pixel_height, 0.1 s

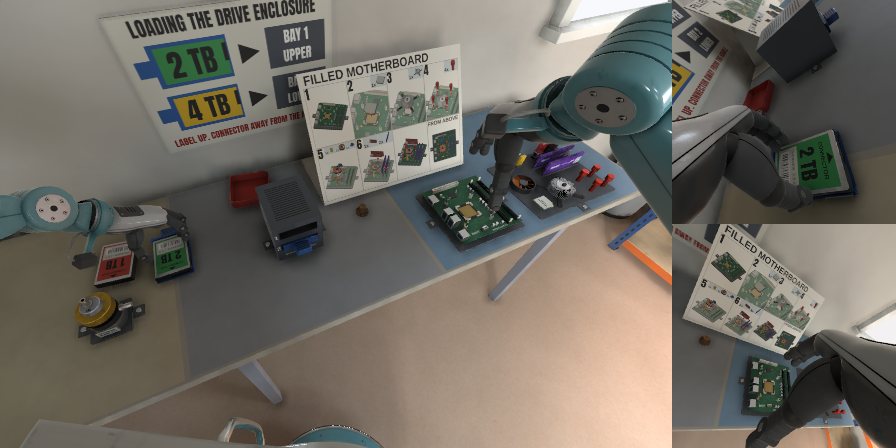R 222 306 339, 0 100 0, 10 0 100, 96, tips 15 -12 123, 21 106 124, 4 106 125. L -363 539 368, -3 100 1, -67 -1 -75, 63, tips 16 -8 125, 21 -88 126, 4 -86 125. Base. Head 6 52. Camera 577, 0 78 62, 100 0 0

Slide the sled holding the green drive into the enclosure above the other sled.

R485172271 L164244039500477499491t500499500i500501500m500502500 B500500500
